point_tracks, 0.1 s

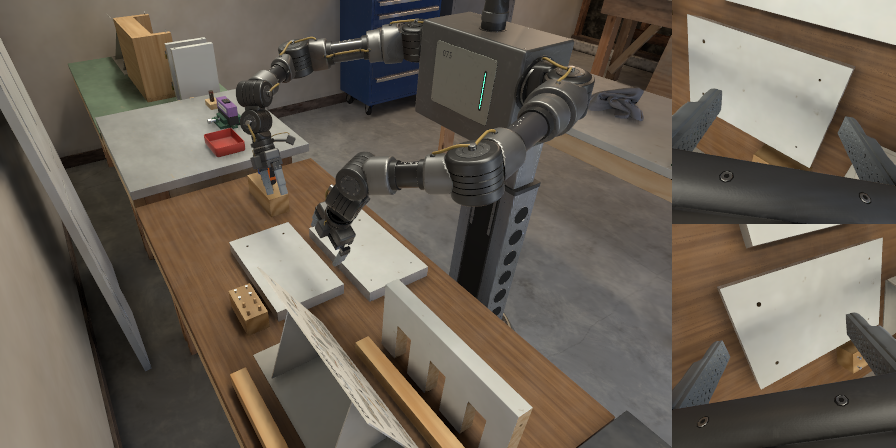R -178 -100 1432, 25 95 19, 45 6 -89, 110. L -25 46 1228, -23 48 84, 47 82 -34, 110. Base. Camera 937, -1 -81 -59
0: (263.9, 150.3, 1.408)
1: (268.0, 189.6, 1.489)
2: (283.0, 189.5, 1.374)
10: (336.5, 217.9, 1.127)
11: (337.2, 262.5, 1.206)
12: (313.9, 220.3, 1.250)
base: (0.000, 0.000, 0.000)

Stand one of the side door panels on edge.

0: (265.4, 158.0, 1.421)
1: (269.4, 196.6, 1.501)
2: (284.3, 197.1, 1.386)
10: (336.5, 225.9, 1.142)
11: (337.3, 269.4, 1.221)
12: (314.2, 227.5, 1.265)
